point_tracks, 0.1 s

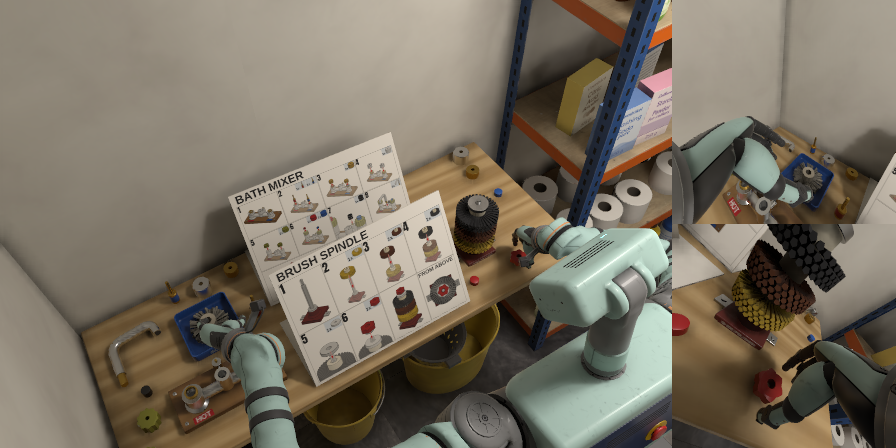R 457 72 1570, 9 62 78, -28 -74 62, 39, tips 12 4 105, 13 75 106, 6 37 62. L -224 190 1263, 4 -18 98, 100 -7 -5, 41, tips 13 -2 104, 12 -76 106, 5 -37 62. Base. Camera 1347, -9 -62 -78
0: (528.4, 222.1, 1.476)
1: (526.6, 261.7, 1.552)
2: (515.6, 243.3, 1.588)
3: (0.012, 0.004, 0.105)
4: (0.013, 0.075, 0.106)
5: (0.006, 0.037, 0.062)
10: (207.8, 340.9, 1.145)
11: (237.3, 318.3, 1.262)
12: (206.7, 320.2, 1.265)
13: (0.013, -0.002, 0.104)
14: (0.012, -0.076, 0.106)
15: (0.005, -0.037, 0.062)
base: (0.000, 0.000, 0.000)

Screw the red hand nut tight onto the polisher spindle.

0: (526.1, 225.6, 1.485)
1: (524.5, 264.8, 1.560)
2: (513.6, 246.5, 1.597)
5: (0.006, 0.037, 0.061)
10: (207.8, 341.0, 1.145)
11: (237.2, 318.3, 1.262)
12: (206.7, 320.3, 1.265)
14: (0.012, -0.076, 0.105)
